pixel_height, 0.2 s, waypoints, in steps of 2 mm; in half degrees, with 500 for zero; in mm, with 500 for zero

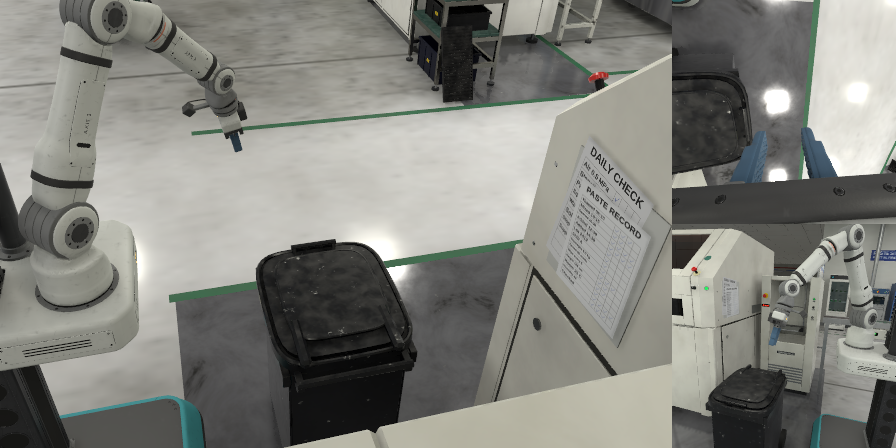R -240 841 1440, 10 95 31, -34 -26 90, 36. Camera 1824, 2 61 79, 100 -3 0

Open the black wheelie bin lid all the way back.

R245157466505498493500
